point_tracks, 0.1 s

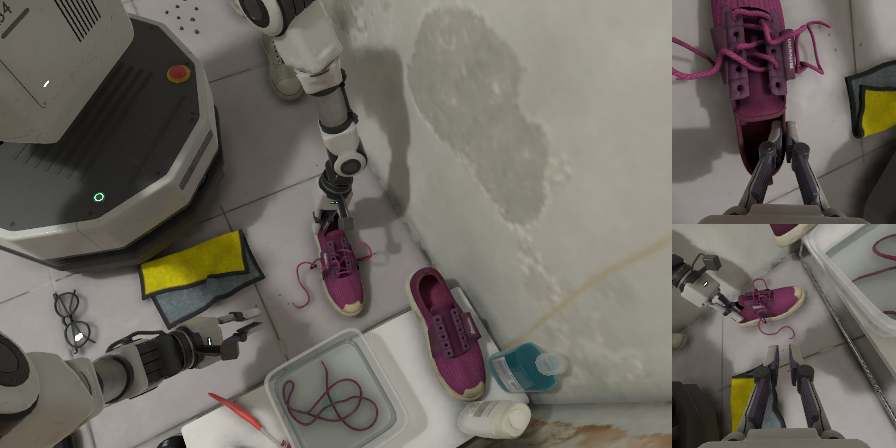R -155 179 778, 61 -13 78, 18 98 3, 13. L -37 6 962, -26 64 72, -93 2 -36, 4. Camera 947, 5 -40 -91
0: (193.8, 343.1, 0.685)
1: (249.0, 311.1, 0.778)
2: (252.3, 328.6, 0.779)
10: (332.4, 188.9, 0.875)
11: (313.8, 225.6, 0.958)
12: (323.6, 225.4, 0.966)

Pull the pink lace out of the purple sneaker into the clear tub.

0: (211.9, 330.1, 0.692)
1: (264.6, 300.0, 0.784)
2: (267.8, 317.4, 0.785)
10: (332.4, 188.7, 0.875)
11: (314.6, 225.7, 0.958)
12: (323.1, 225.5, 0.965)
